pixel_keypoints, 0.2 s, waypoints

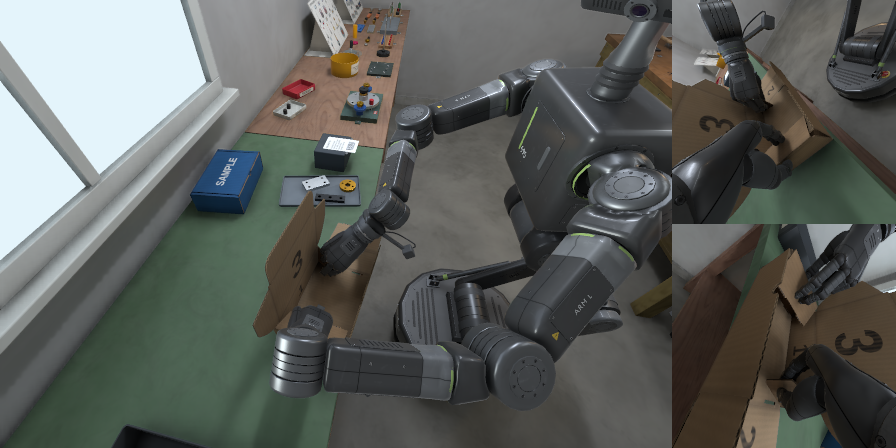R -12 111 786, -38 37 85, -63 57 -53, 0, tips 13 42 121, 18 54 124, 7 53 122, -10 43 56, -22 41 51. L -53 244 609, -25 65 71, -30 65 -70, 36, tips 17 -47 122, 21 -96 126, 7 -99 125, -10 -40 66, -21 -39 60. Base. Camera 1489, 0 -67 -74

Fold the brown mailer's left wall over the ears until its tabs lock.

R513545509497559509492567509t506530483i502483491m498485491r500500500l500500500 L485644508470695518477667499t502494497i504500500m500500500r500499499l500500500 B500500500
